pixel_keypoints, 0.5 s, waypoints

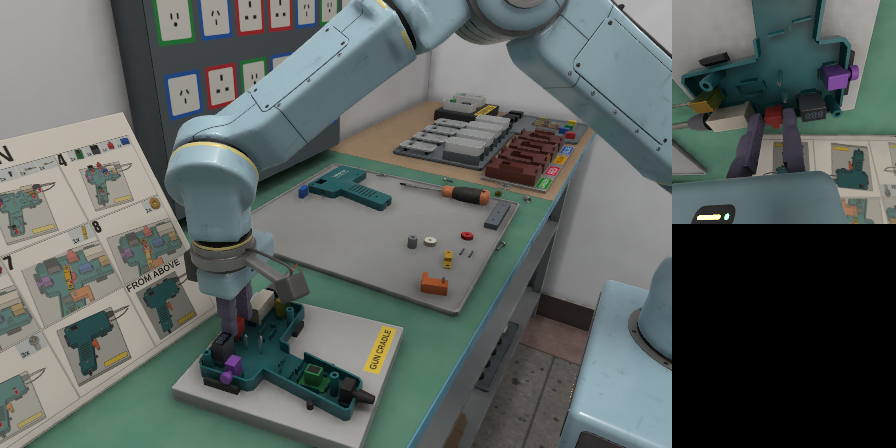R -121 116 563, -1 89 46, -34 43 -84, 23. Base. Camera 414, 1 -89 -46

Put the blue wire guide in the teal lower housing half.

R385491491403615489386644495 B500500500
